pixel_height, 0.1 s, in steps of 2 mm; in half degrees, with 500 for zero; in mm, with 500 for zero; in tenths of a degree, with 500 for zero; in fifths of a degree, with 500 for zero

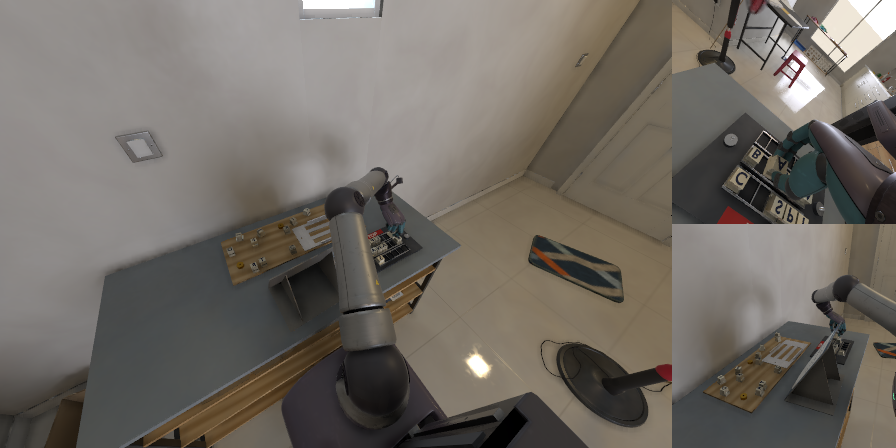R 238 676 645, 0 100 0, 59 0 -81, 17, tips 15 29 124, 24 61 126, 7 62 125, -10 43 56, -22 42 51. Base. Head -31 44. Camera 1517, 0 70 71, 100 0 0

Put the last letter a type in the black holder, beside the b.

R395232418500510500485t502513497i499493498m500494498r500500500l500500500 B500500500
